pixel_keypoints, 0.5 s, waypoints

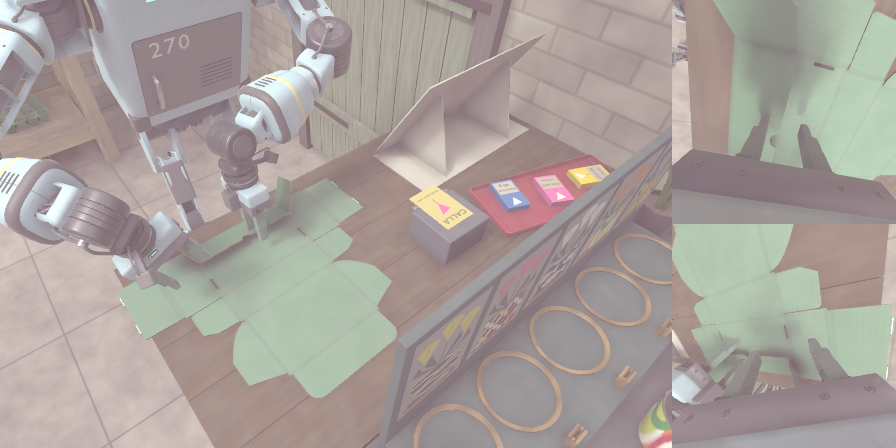R -272 80 819, 35 43 83, -69 72 -8, 66. L -169 11 951, 11 78 62, 63 43 -65, 40. Base. Camera 736, 0 -69 -73

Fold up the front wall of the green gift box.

R271540442350516425329576462 L408442510428519511415504506 B500500500
